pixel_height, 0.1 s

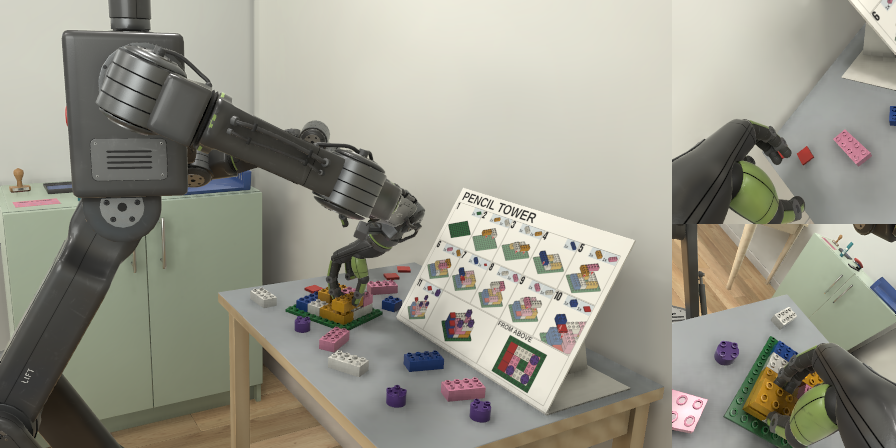R 35 496 1298, -4 100 -3, -78 -2 63, 25, tips 15 26 124, 24 66 125, 7 66 125, -10 43 56, -22 41 51. L 64 405 1553, 1 100 0, -99 1 -14, 46, tips 15 -16 124, 24 -78 125, 6 -77 125, -10 -40 66, -22 -39 59. Base. Camera 549, 1 26 97, 100 -3 0

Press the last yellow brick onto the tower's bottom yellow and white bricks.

R346296053500500500485t505534487i497482494m499483493r500499500l500500500 L358221144500500500499t500500500i500500500m500499500r500500500l500500500 B500500500
